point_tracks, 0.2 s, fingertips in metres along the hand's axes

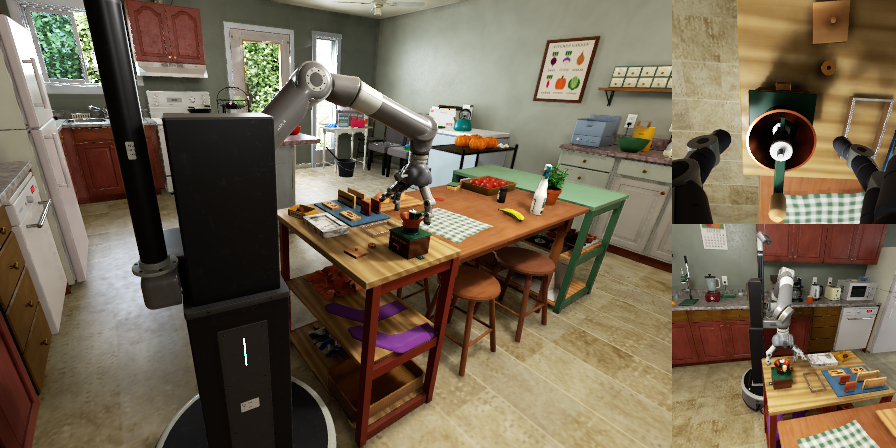R 267 -45 1185, -4 92 39, -55 -35 76, 123, tips 0 -76 176, 30 125 156, 0 70 178, -30 124 157. Base. Camera 1362, 3 -92 -38
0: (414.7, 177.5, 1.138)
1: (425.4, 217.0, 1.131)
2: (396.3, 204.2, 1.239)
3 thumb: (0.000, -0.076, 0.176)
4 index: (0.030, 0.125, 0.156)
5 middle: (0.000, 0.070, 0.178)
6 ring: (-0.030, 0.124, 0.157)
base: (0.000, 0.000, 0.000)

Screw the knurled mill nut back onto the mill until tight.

0: (411.8, 174.2, 1.135)
1: (420.8, 213.0, 1.135)
2: (395.1, 201.9, 1.230)
3 thumb: (0.000, -0.069, 0.176)
5 middle: (0.000, 0.059, 0.178)
6 ring: (-0.030, 0.125, 0.157)
